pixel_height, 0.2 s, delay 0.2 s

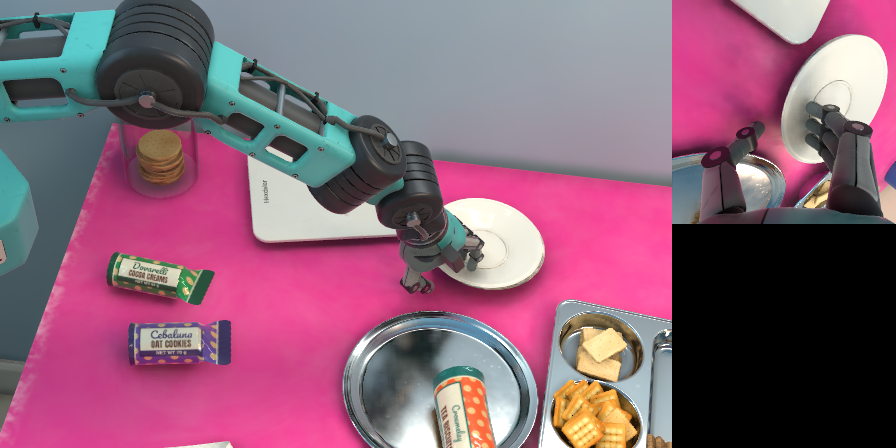R 184 1061 879, 31 92 25, 72 -40 57, 41, tips 0 -28 122, 19 28 123, 0 28 123, -19 29 123. Camera 1090, 4 74 67, 100 -5 0

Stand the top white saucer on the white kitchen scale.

R444259047496504506503t500497500i500501500m500500500r500501500
